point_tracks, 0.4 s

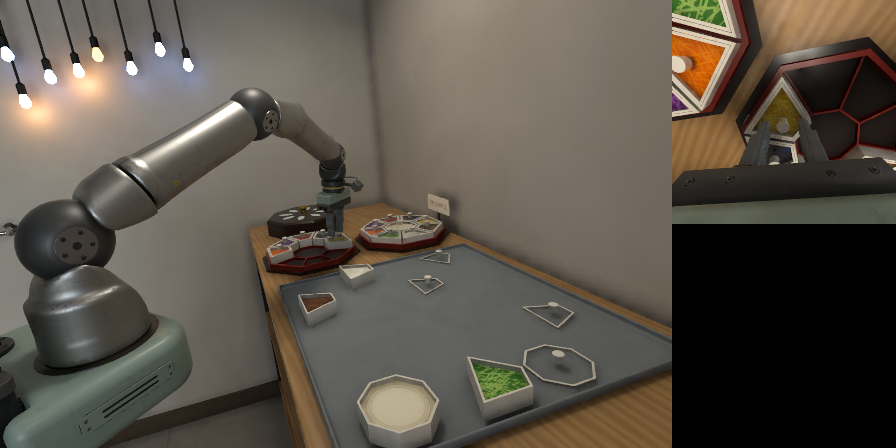R -1 18 1147, 5 95 31, -56 28 -78, 34. Camera 1208, -12 -96 -26
0: (332.5, 189.9, 1.110)
1: (339.5, 226.5, 1.169)
2: (329.4, 231.8, 1.126)

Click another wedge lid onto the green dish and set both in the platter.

0: (343.4, 185.0, 1.062)
1: (352.3, 223.6, 1.117)
2: (339.2, 228.6, 1.082)
